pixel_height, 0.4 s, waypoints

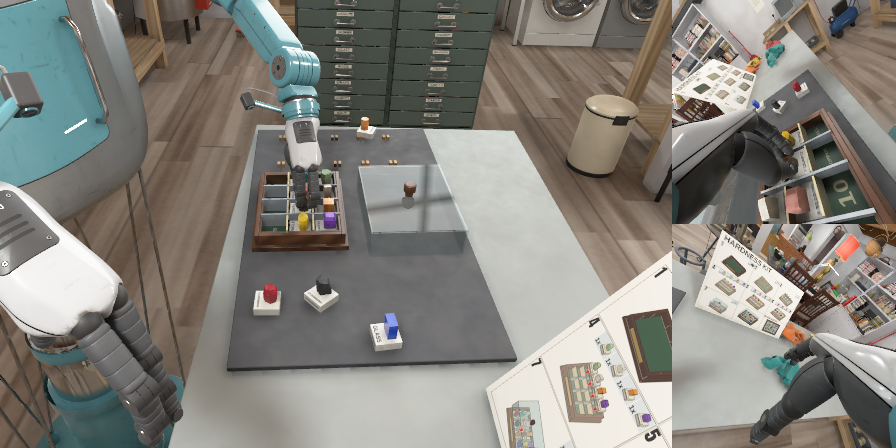R -151 290 207, 0 100 0, 86 0 -52, 96, tips 15 -12 123, 21 106 124, 4 106 125. L -50 522 742, -3 100 -4, -32 3 95, 10, tips 14 -36 124, 21 -58 124, 4 -62 125. Base. Camera 584, 2 62 79, 100 -2 0

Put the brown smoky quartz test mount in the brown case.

L300199059500500500491t500492498i500504498m500503499 B500500500
